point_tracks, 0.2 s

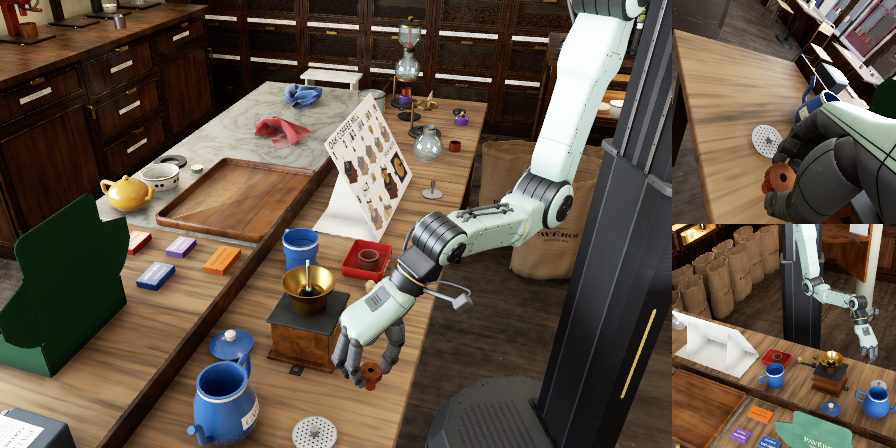R 60 253 974, -1 86 52, -92 19 -33, 31, tips 19 30 149, 31 80 150, 8 80 150, -13 52 67. Base. Camera 817, 0 -86 -52
0: (372.6, 316.0, 0.912)
1: (383.0, 365.3, 0.982)
2: (356.5, 373.5, 0.965)
3: (0.019, 0.030, 0.149)
4: (0.031, 0.080, 0.150)
5: (0.008, 0.080, 0.150)
6: (-0.013, 0.052, 0.067)
base: (0.000, 0.000, 0.000)

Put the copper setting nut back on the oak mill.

0: (373.0, 306.5, 0.901)
1: (379.7, 358.2, 0.969)
2: (360.6, 364.0, 0.957)
3: (0.021, 0.046, 0.145)
4: (0.029, 0.070, 0.147)
5: (0.008, 0.073, 0.147)
